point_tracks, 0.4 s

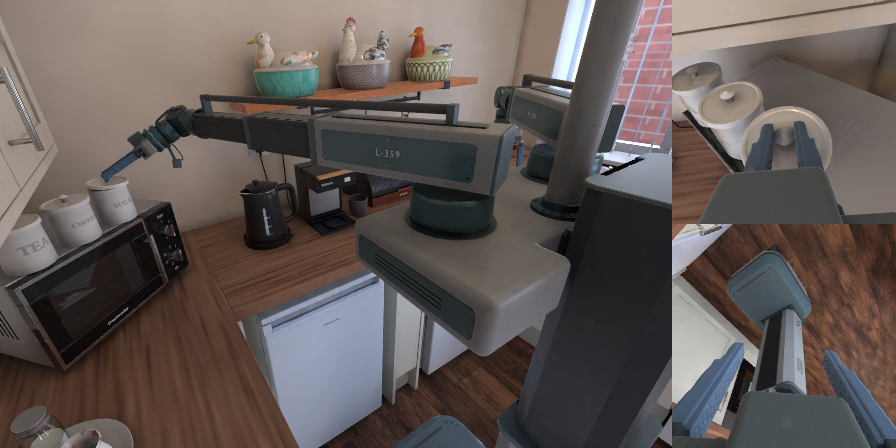R 528 -154 1052, 0 99 13, 99 2 -13, 80. L -602 -131 874, -74 64 -18, -50 -35 80, 19. Camera 1569, -5 -89 -46
0: (504.2, 135.4, 1.037)
1: (485.0, 174.3, 1.058)
2: (518.4, 174.3, 1.045)
10: (145.0, 145.8, 0.896)
11: (106.7, 171.5, 0.889)
12: (105.9, 174.9, 0.858)

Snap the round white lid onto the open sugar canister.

0: (504.3, 135.4, 1.037)
1: (485.1, 174.2, 1.059)
2: (518.4, 174.3, 1.046)
10: (142.9, 146.5, 0.893)
11: (104.4, 172.7, 0.883)
12: (103.8, 175.3, 0.860)
